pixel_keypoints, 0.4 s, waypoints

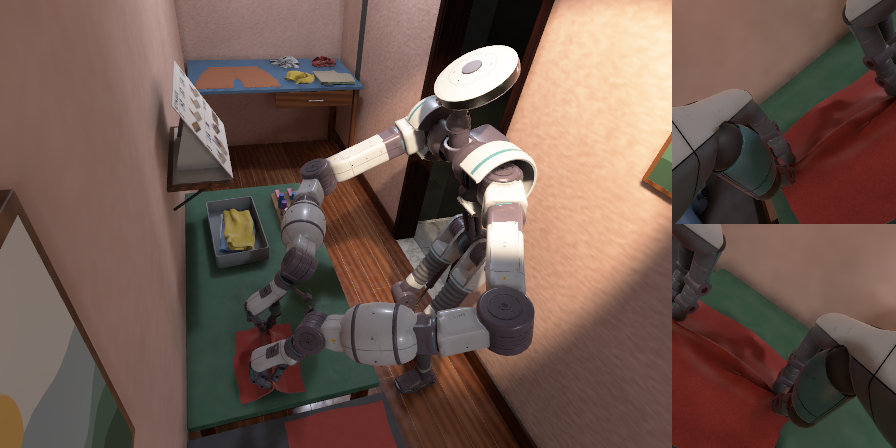R -228 320 1269, -8 78 62, -94 14 -30, 0, tips 21 40 153, 28 61 154, 5 57 153. L -186 433 1134, -6 78 62, 99 -4 15, 0, tips 22 -46 152, 30 -66 155, 6 -62 154. Base. Camera 1110, 7 -78 -62

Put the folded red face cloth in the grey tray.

R426559449430601452424603451t504530489i500481491m501494497 L433634444438677448431678447t503473489i498520491m500508495 B500500500
